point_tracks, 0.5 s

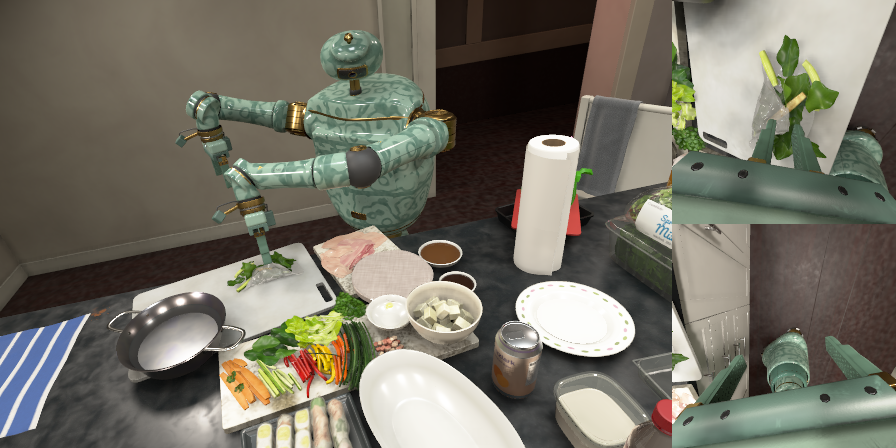R -337 -141 1218, 13 85 51, -49 -40 78, 110. L -175 86 1019, 24 96 17, -23 -11 97, 23. Camera 614, -13 -85 -51
0: (211.5, 137.9, 1.156)
1: (229.0, 183.0, 1.167)
2: (217.1, 169.7, 1.268)
10: (252.5, 211.3, 0.999)
11: (265.1, 255.4, 1.040)
12: (266.1, 258.8, 0.999)

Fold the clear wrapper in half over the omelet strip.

0: (211.4, 138.0, 1.156)
1: (228.9, 183.1, 1.167)
2: (217.1, 169.8, 1.268)
10: (252.6, 211.5, 0.999)
11: (265.3, 256.0, 1.036)
12: (266.1, 258.6, 1.003)
